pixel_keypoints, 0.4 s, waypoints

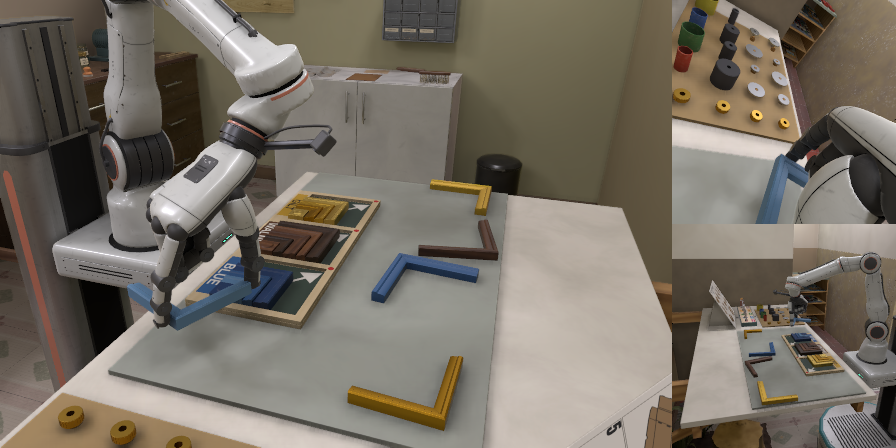R -167 91 707, -2 91 42, -73 28 -63, 78, tips 22 0 177, 21 135 179, 9 64 89, -14 61 80, -31 59 72. Base. Camera 472, 0 -91 -42

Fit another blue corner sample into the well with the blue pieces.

R387460549406560550380604539t501517501i501483502m500500500r500500500l501500501 B500500500
